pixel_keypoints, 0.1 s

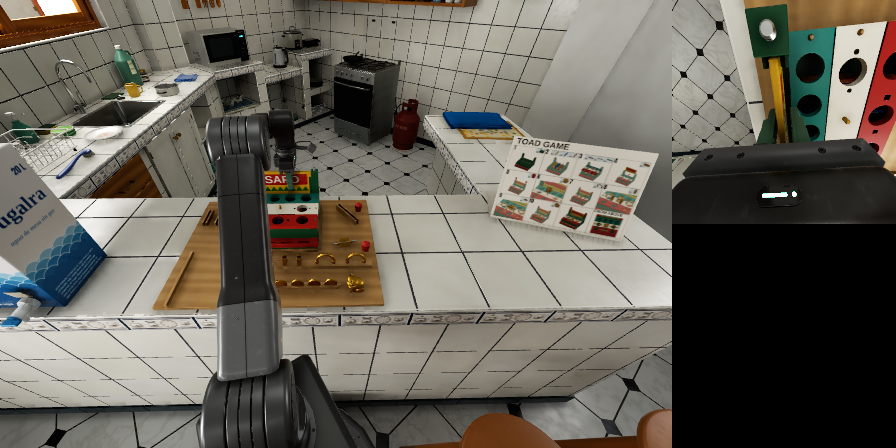R -164 -146 976, 0 74 67, 2 67 -74, 18. Base. Head -32 42. Camera 675, 0 -74 -67

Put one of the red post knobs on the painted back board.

R449387487 B500500500
